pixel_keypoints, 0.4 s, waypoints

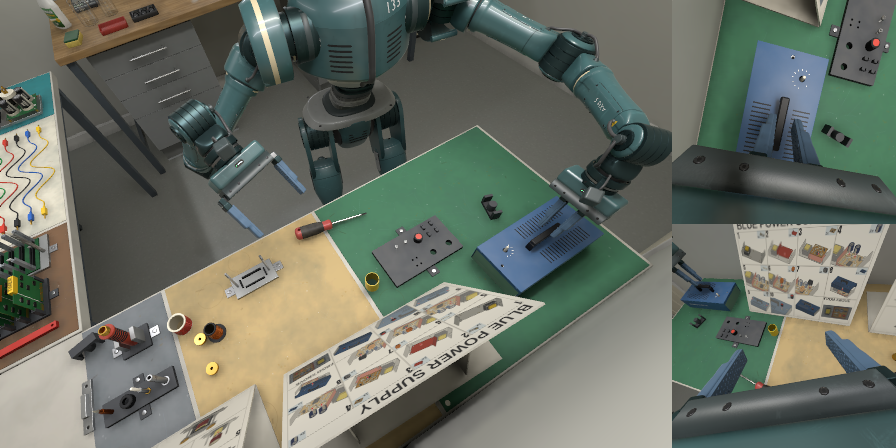R -108 -28 604, 66 70 26, -60 70 -37, 110. L 457 5 678, -21 65 73, -51 -71 48, 22. Base. Camera 747, -9 -52 -85

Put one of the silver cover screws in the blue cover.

R395405500 L714439504669488511685508511 B500500500
